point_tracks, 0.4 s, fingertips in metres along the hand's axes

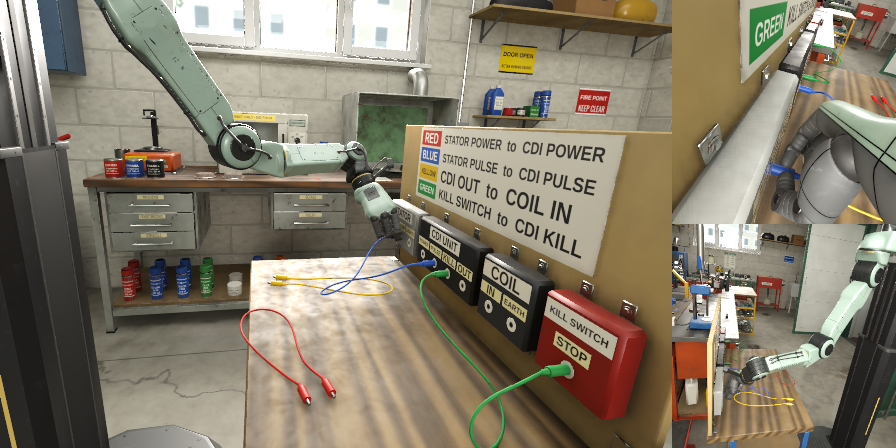R 162 40 1020, 36 87 34, 14 31 -94, 0, tips 20 43 128, 24 67 132, 8 54 76, -13 51 68. Base. Camera 395, 4 -97 -26
0: (380.3, 198.6, 0.979)
1: (393.1, 236.5, 1.029)
2: (395.3, 239.0, 1.010)
3 thumb: (0.020, 0.043, 0.128)
4 index: (0.024, 0.067, 0.132)
5 middle: (0.008, 0.054, 0.076)
6 ring: (-0.013, 0.051, 0.068)
base: (0.000, 0.000, 0.000)

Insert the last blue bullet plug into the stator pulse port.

0: (383.5, 198.7, 0.978)
1: (396.2, 236.6, 1.029)
2: (398.5, 239.1, 1.010)
3 thumb: (0.026, 0.071, 0.110)
4 index: (0.031, 0.040, 0.110)
